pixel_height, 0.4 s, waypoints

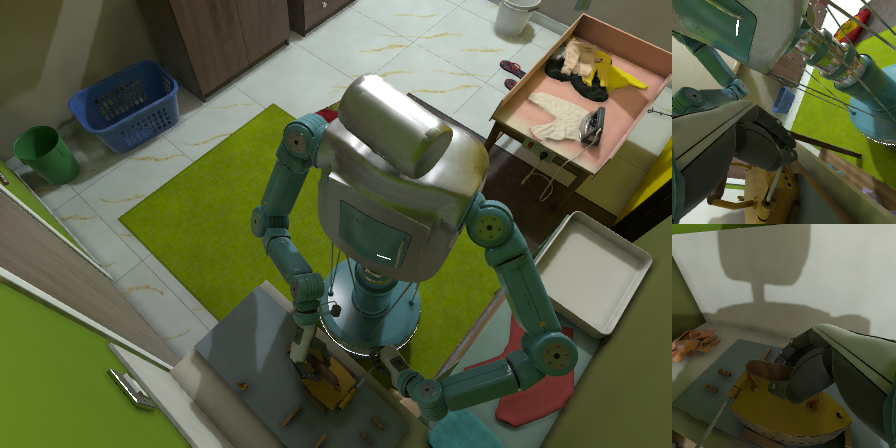R -29 1112 200, 50 75 -44, -68 2 -74, 22, tips 14 27 124, 23 64 125, 6 63 124. L 123 1182 226, -38 93 4, 37 19 -91, 3, tips 16 -37 124, 23 -52 124, 7 -59 126. Base. Camera 1274, 1 87 49, 100 -1 0

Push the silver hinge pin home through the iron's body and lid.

R320369161500500500485t504521493i499491497m500493497 L374367093502503499497t499489496i500501500m499510495 B500500500
